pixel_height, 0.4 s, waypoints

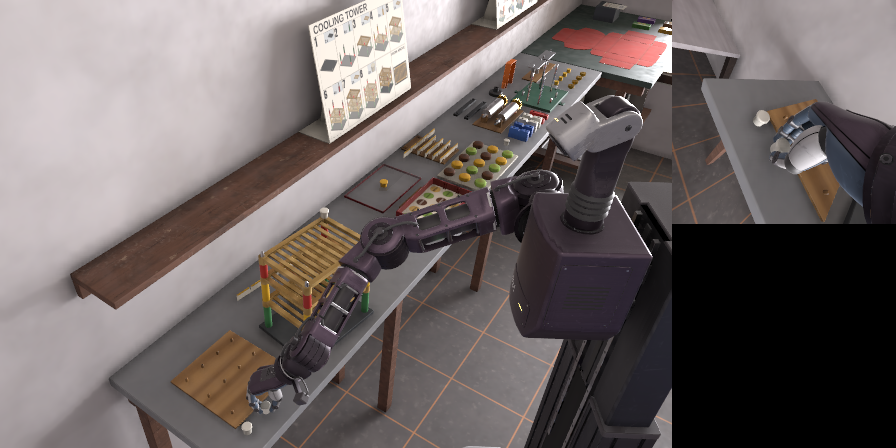R -140 1058 736, 0 100 0, -99 0 10, 10, tips 13 27 104, 20 50 105, 5 49 105, -8 34 49, -18 34 44. Base. Camera 1090, 0 61 79, 100 -1 0

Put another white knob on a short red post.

R262360120500504500490t501511497i499494498m500495498r499502499l500501499 B500500500
